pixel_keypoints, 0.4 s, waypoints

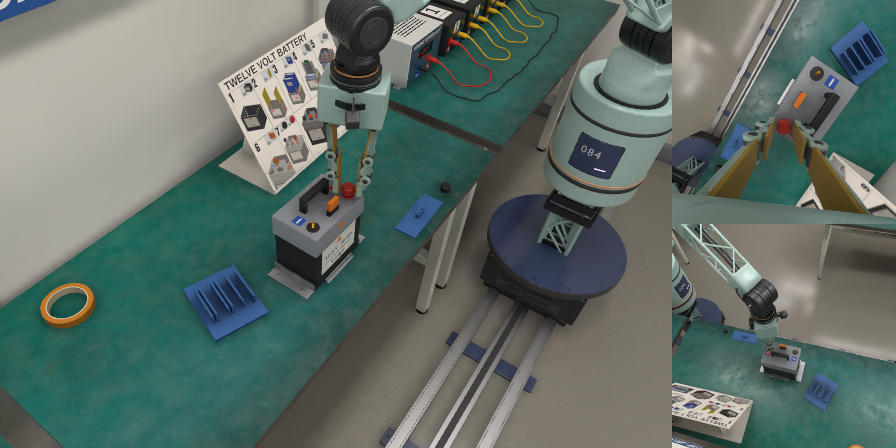R 26 -87 1101, -3 69 72, -98 -17 12, 35. Base. Camera 932, 3 -69 -72

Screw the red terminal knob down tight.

R515364499524430511500441488 B500500500
